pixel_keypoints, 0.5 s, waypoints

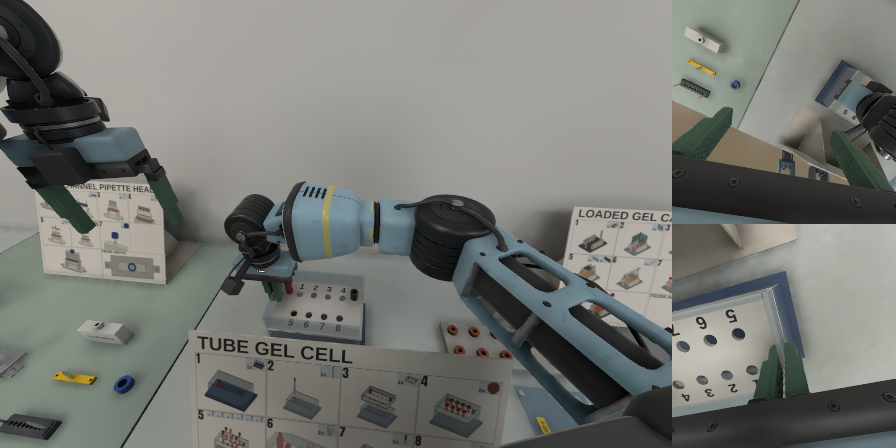R -136 160 508, 3 80 60, -99 -6 13, 5. L -302 -7 328, 0 80 60, 99 -10 13, 110. Base. Camera 1404, 0 -80 -60

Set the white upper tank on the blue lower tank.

R427547498442603501434602498 L237364498342484498243497498 B500500500
